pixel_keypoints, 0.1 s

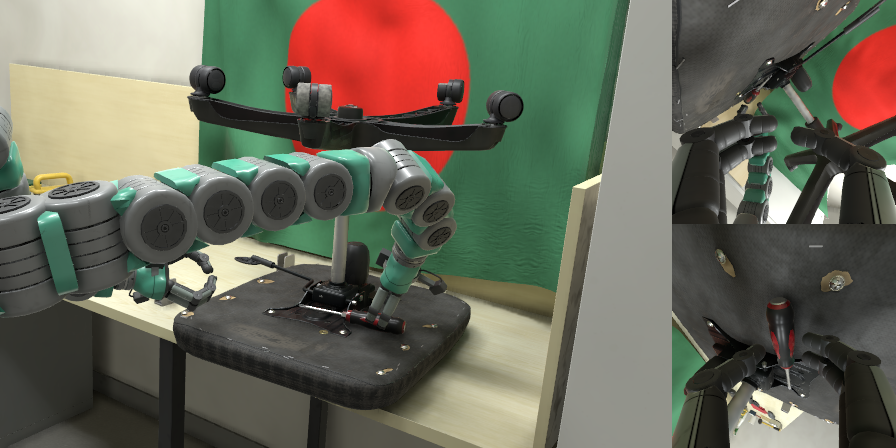R 87 157 1342, -24 70 67, -39 56 -73, 40, tips 0 -29 146, 12 28 147, -12 28 147. L -223 96 1326, 88 7 47, -23 -80 55, 12, tips 0 15 129, 12 -14 130, -12 -14 130. Camera 591, 7 -97 -25

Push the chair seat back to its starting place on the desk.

R569552491553602490543632492t500500500i500500500m500500500 L313573500377564501379590499t500500500i500500500m500500500
